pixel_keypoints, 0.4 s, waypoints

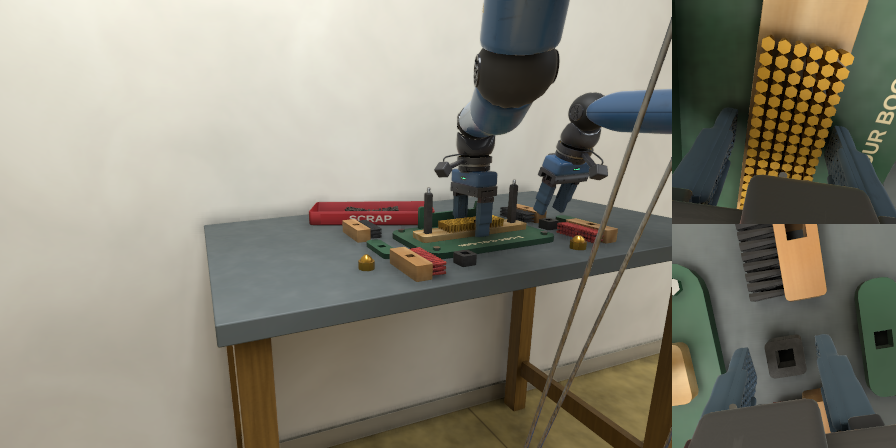R 495 -40 957, -8 83 54, 95 -11 30, 46. L 293 6 899, 3 97 24, 32 22 -92, 67. Base. Camera 1083, -3 -97 -25

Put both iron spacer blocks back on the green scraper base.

R731402500 L635379476651469483619460477 B500500500
